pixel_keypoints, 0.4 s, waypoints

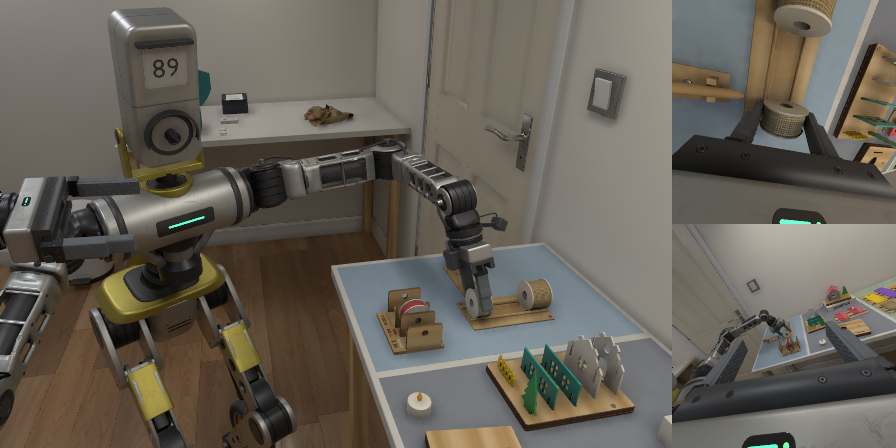R -259 -14 636, 96 -6 27, 25 60 -76, 110. L 281 150 1008, 24 96 15, 17 12 -98, 57. Base. Camera 626, -1 -89 -45

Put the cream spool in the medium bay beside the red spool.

L629514493650608495634595490 B500500500
